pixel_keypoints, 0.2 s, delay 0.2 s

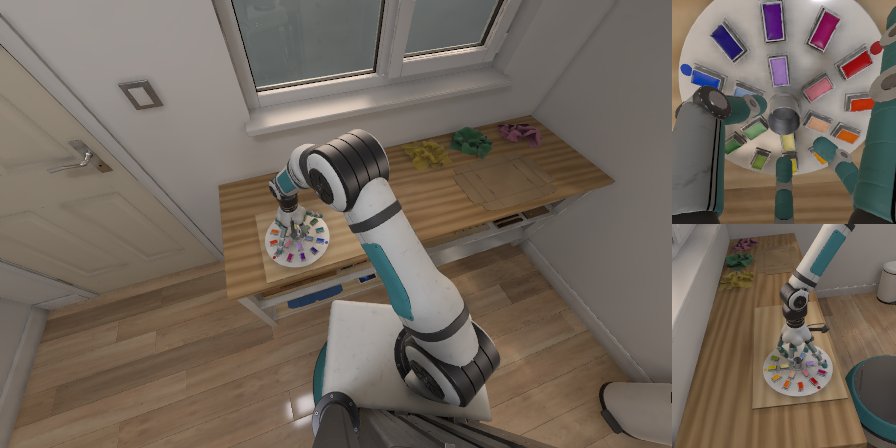R -160 19 936, 0 54 84, -74 -57 36, 61, tips 0 -39 147, 110 -36 132, 23 32 147, -22 31 147, -107 -35 134. Camera 886, 0 -54 -84

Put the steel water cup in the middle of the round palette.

R449484438463528432447496457t500481500i503500498m511516500r489516500l495499496
